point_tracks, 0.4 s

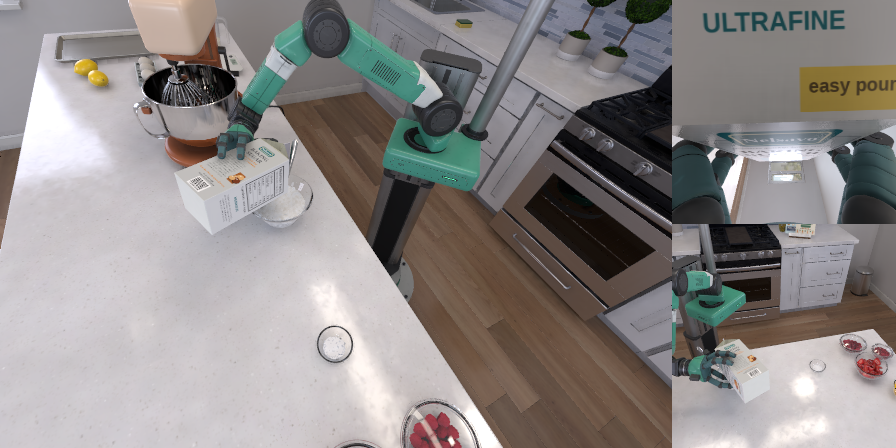R -221 -108 654, 10 74 -66, 15 -67 -73, 90, tips 19 -55 146, 18 51 147, -18 51 147, -18 -55 146. Camera 652, 9 -63 -77
0: (239.0, 141.8, 0.734)
1: (235.3, 191.9, 0.694)
2: (230.2, 151.6, 0.614)
3: (0.019, -0.055, 0.146)
4: (0.018, 0.051, 0.147)
5: (-0.018, 0.051, 0.147)
6: (-0.018, -0.055, 0.146)

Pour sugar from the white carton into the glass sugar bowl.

0: (241.8, 142.5, 0.741)
1: (235.0, 186.2, 0.681)
2: (237.1, 148.4, 0.622)
3: (0.018, -0.033, 0.146)
4: (0.018, 0.022, 0.144)
5: (-0.018, 0.022, 0.144)
6: (-0.018, -0.022, 0.144)
